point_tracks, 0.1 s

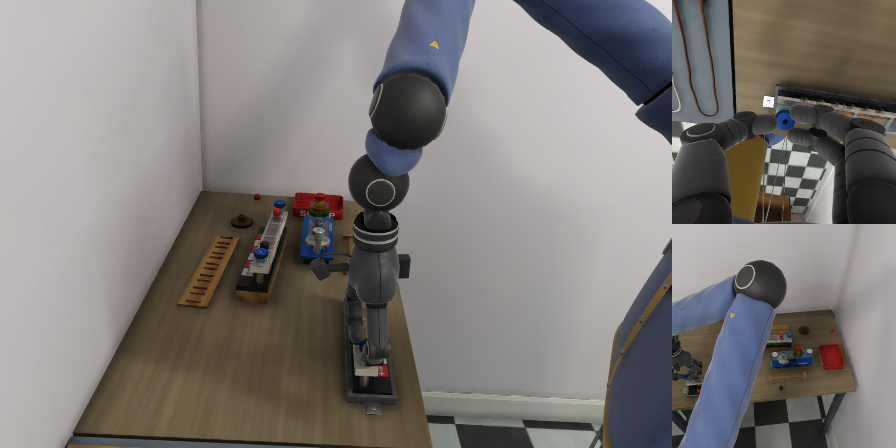R 48 182 804, -2 89 45, -10 -45 89, 12, tips 0 -19 159, 15 16 160, -15 15 160. Base. Camera 611, 8 -89 -45
0: (371.7, 277.0, 0.750)
1: (369.1, 353.0, 0.790)
2: (365.7, 338.9, 0.819)
3: (0.000, -0.019, 0.159)
4: (0.015, 0.016, 0.160)
5: (-0.015, 0.015, 0.160)
base: (0.000, 0.000, 0.000)

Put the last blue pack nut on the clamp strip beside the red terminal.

0: (371.8, 279.3, 0.752)
1: (368.6, 352.2, 0.797)
2: (366.5, 343.4, 0.815)
3: (0.000, -0.013, 0.155)
4: (0.015, 0.008, 0.156)
5: (-0.015, 0.010, 0.157)
